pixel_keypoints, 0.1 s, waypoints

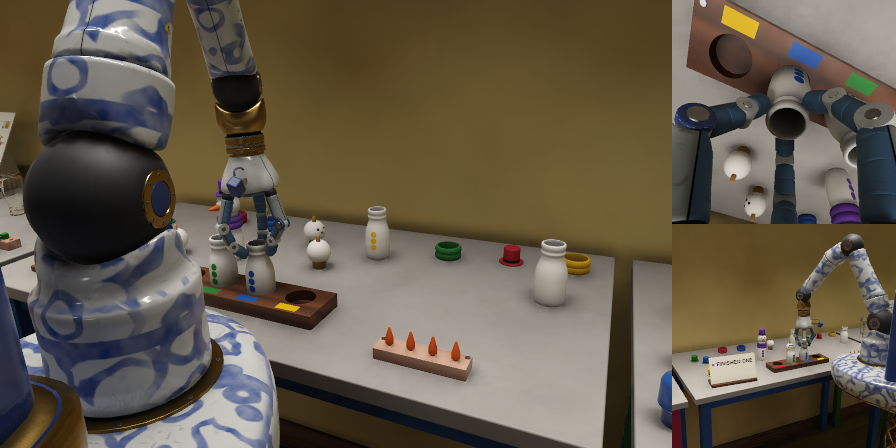R -123 36 845, 9 96 26, -83 -6 55, 33, tips 0 -22 146, 23 13 146, -22 13 146. Base. Camera 392, -4 -95 -31

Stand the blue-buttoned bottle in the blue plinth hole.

R413422500437534498410530502t500499500i501501500m499501500 B500500500
